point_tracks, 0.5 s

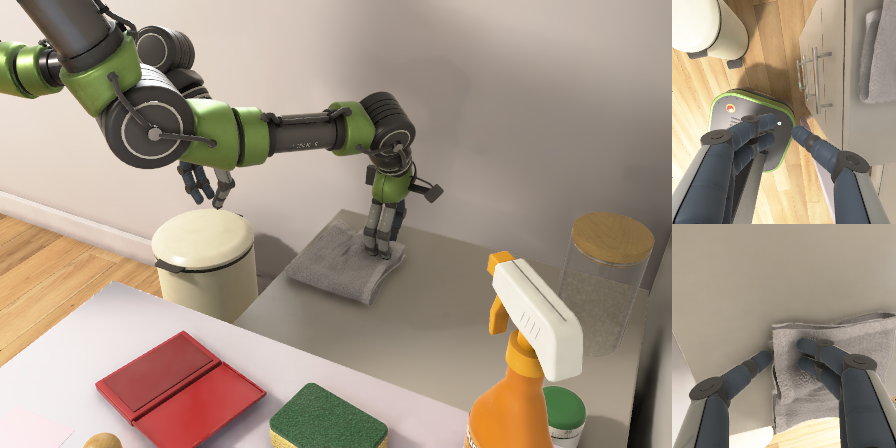R 84 35 1067, -7 91 42, -44 34 -83, 27, tips 0 -22 144, 12 22 146, -12 22 146. L -206 -46 1032, 0 84 55, 75 36 -56, 16, tips 0 17 146, 12 -16 147, -12 -16 146. Camera 639, 0 -84 -55
0: (392.6, 177.3, 1.017)
1: (389.9, 238.6, 1.087)
2: (379.5, 248.9, 1.048)
3: (0.000, -0.022, 0.144)
4: (0.012, 0.022, 0.146)
5: (-0.012, 0.022, 0.146)
10: (200.5, 127.8, 0.966)
11: (216.5, 198.9, 1.021)
12: (202.4, 191.4, 1.042)
13: (0.000, 0.017, 0.146)
14: (0.012, -0.016, 0.147)
15: (-0.012, -0.016, 0.146)

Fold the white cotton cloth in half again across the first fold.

0: (391.0, 178.5, 1.011)
1: (385.5, 243.0, 1.069)
2: (381.0, 247.4, 1.053)
3: (0.000, -0.010, 0.141)
4: (0.012, 0.009, 0.143)
5: (-0.012, 0.010, 0.143)
10: (200.6, 127.8, 0.965)
11: (216.6, 198.9, 1.021)
12: (202.4, 191.4, 1.042)
15: (-0.012, -0.017, 0.146)
